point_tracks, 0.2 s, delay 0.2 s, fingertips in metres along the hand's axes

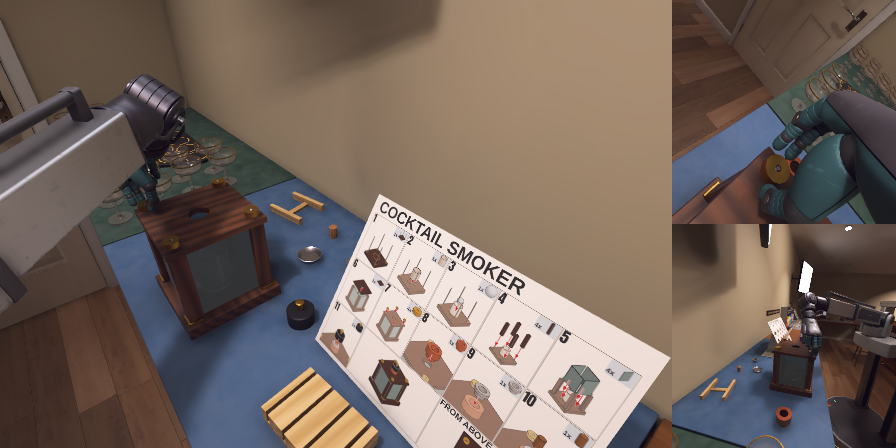R -369 -42 746, 2 83 56, -82 -31 49, 35, tips 15 23 122, 24 73 122, 6 72 123, -8 32 78, -18 32 70. Base. Camera 1457, -2 -83 -56
0: (122.0, 141.9, 0.679)
1: (151.2, 204.9, 0.733)
2: (134.7, 196.9, 0.760)
3 thumb: (0.015, 0.023, 0.122)
4 index: (0.024, 0.073, 0.122)
5 middle: (0.006, 0.072, 0.123)
6 ring: (-0.008, 0.032, 0.078)
7 little: (-0.018, 0.032, 0.070)
base: (0.000, 0.000, 0.000)

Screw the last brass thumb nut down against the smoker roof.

0: (121.7, 142.1, 0.679)
1: (149.4, 204.5, 0.736)
2: (135.5, 197.7, 0.758)
3 thumb: (0.015, 0.028, 0.122)
4 index: (0.024, 0.068, 0.123)
5 middle: (0.006, 0.066, 0.123)
6 ring: (-0.008, 0.031, 0.077)
7 little: (-0.018, 0.033, 0.070)
